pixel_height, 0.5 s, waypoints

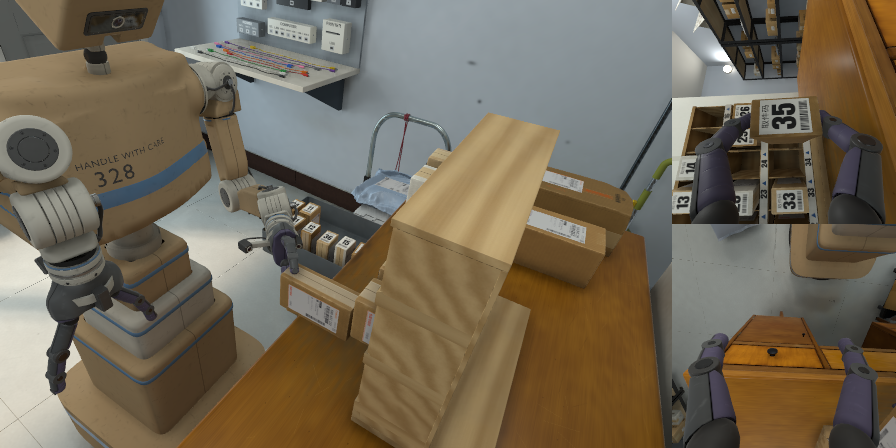R -292 509 370, 0 100 0, 50 0 87, 126, tips 0 -74 146, 0 74 147. L -33 498 507, 25 1 -97, 0 100 1, 67, tips 0 44 146, 0 -40 146. Base. Camera 915, 5 58 81, 100 -8 0

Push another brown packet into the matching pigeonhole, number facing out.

R107344406500500500500t500500500i500500500 L345308421500500499486t500466492i500549481 B500500500
